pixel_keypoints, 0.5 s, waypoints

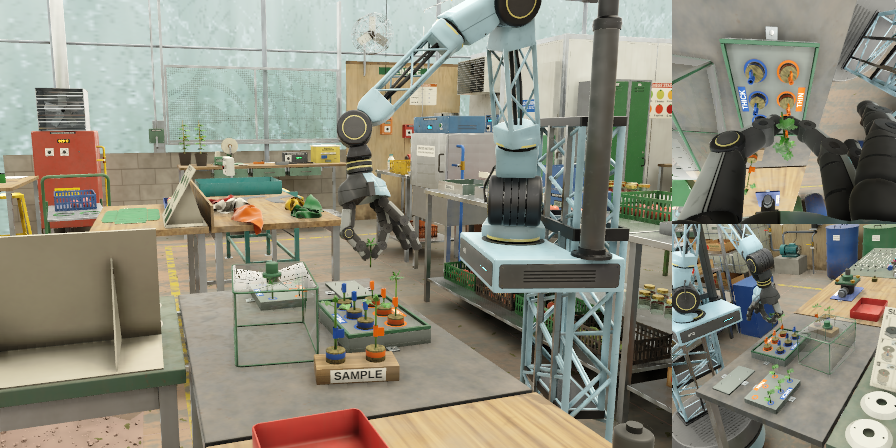R 79 59 1335, 13 99 1, 95 -13 28, 0, tips 0 -13 176, 30 102 172, 0 9 179, -30 101 173. Base. Camera 451, -1 -99 -16

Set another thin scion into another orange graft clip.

R538472480542551479550550479t500504498i500502500m500493497r500501500 B500500500
